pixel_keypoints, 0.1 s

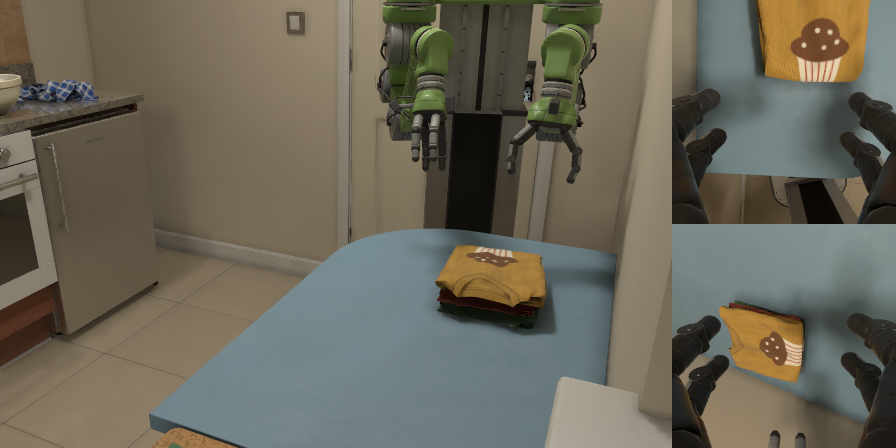R 202 -137 1318, -3 100 -7, 31 8 95, 99, tips 19 -57 147, 18 57 147, -18 58 147, -18 -57 147. L 418 -105 1244, -16 98 9, -93 -18 31, 100, tips 19 58 147, 18 -58 147, -18 -58 147, -18 58 146. Base. Camera 574, 0 -93 -36

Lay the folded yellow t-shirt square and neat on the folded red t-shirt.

done
